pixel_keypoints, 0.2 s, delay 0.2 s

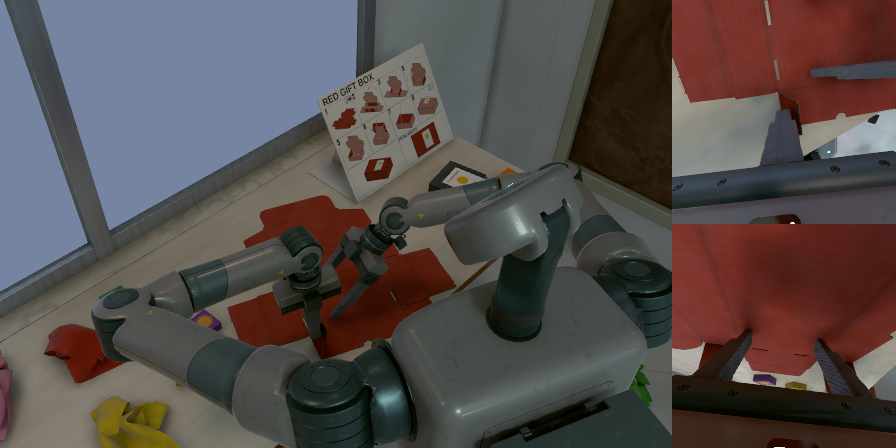R -20 169 1597, -59 73 35, 37 63 -68, 96. L -46 230 1479, 9 70 71, 92 -32 21, 0. Base. Camera 1233, 0 -73 -68

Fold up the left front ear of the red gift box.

R520559504481587506500642504 L479618521494663521485668521 B500500500
